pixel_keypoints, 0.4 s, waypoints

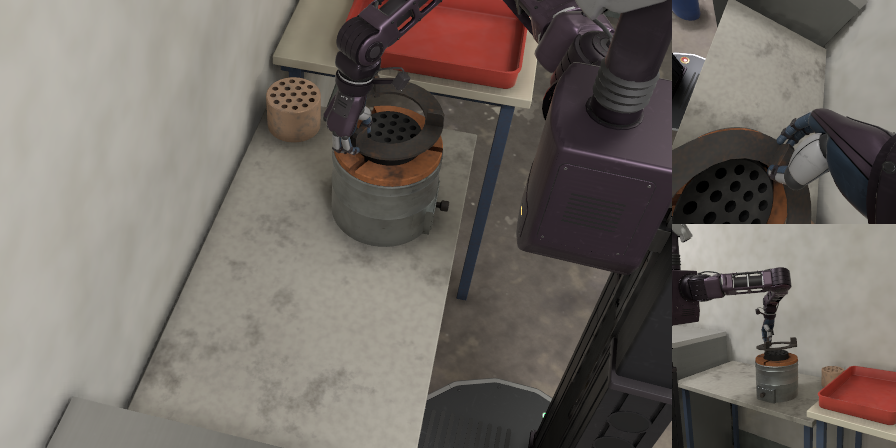R 43 -154 1433, 30 32 90, -61 79 -7, 29, tips 12 20 103, 19 61 105, 4 62 105, -9 36 47, -18 35 43. Base. Camera 1243, 2 -65 -76

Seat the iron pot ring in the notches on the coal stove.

R504328503529363502518384502t505537483i498478492m500475488r500499500l500500500 B500500500
